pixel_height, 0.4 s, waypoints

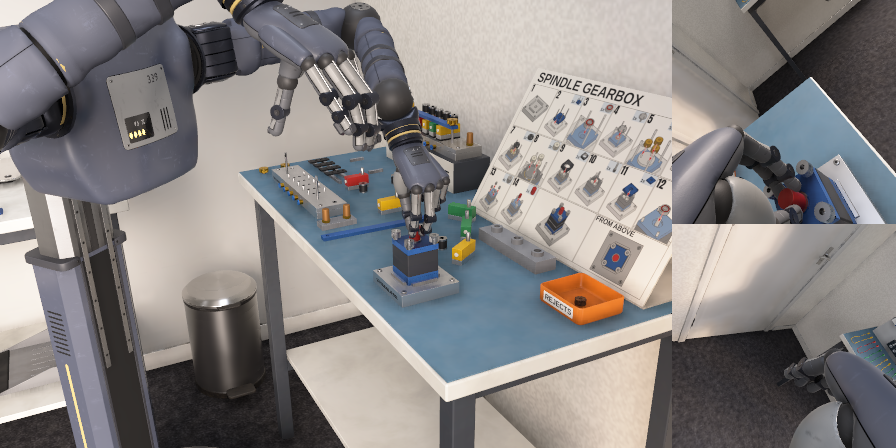R -25 192 730, 0 100 0, 87 0 -49, 96, tips 15 -12 123, 21 106 124, 4 106 125, -13 107 122, -28 104 102. L 108 461 1089, 0 100 0, -38 0 92, 10, tips 14 -33 123, 24 -56 125, 7 -59 126, -10 -43 56, -22 -42 51. Base. Camera 575, -2 38 92, 100 5 0

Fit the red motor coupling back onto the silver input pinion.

R321129383 L413227112500500500503t500502500i500498500m500498500r500500500l500500500 B500500500
